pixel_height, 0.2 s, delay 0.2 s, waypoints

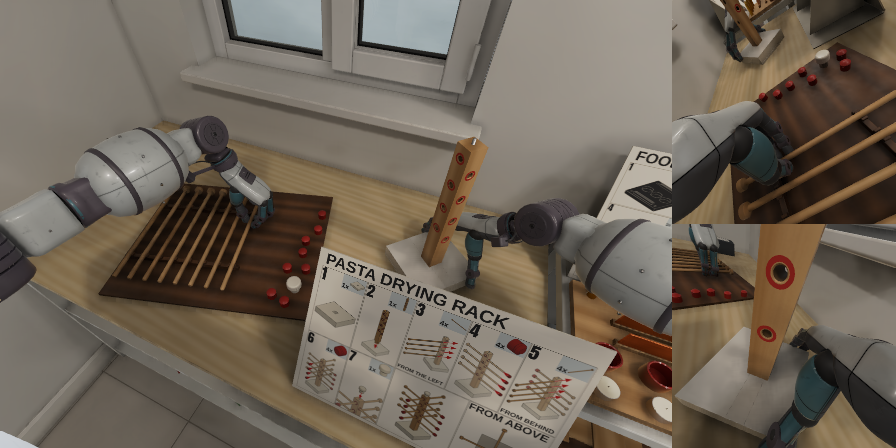R 278 661 489, -23 97 -11, -39 1 92, 119, tips 23 -30 143, 30 148 140, 6 149 141. L -232 655 613, -20 98 3, -97 -20 13, 5, tips 21 -45 153, 34 -71 154, 9 -71 154. Base. Head 17 48. Camera 686, 0 74 67, 100 0 0

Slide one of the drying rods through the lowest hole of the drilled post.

R444253023501479501500t498530511i500472509m500484504 L250217032500500499495t502485495i499505498m500506497 B500500500 E499500
